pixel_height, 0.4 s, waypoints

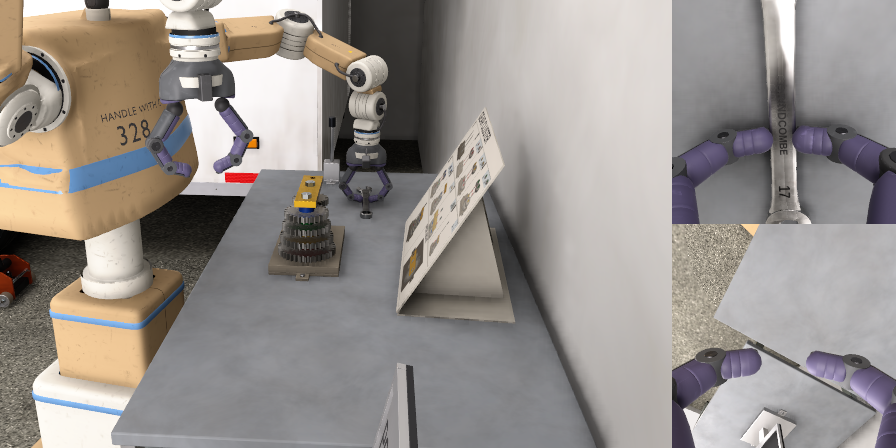R -169 271 871, 0 100 0, 90 0 44, 28, tips 0 -23 130, 0 22 131. L 73 562 1591, 0 100 0, -100 0 1, 12, tips 0 14 129, 0 -15 130. Base. Camera 562, 0 36 93, 100 -1 0

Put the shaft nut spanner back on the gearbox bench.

R202174291500500500499i500500500 L364198011500500500488t500498499i500504499
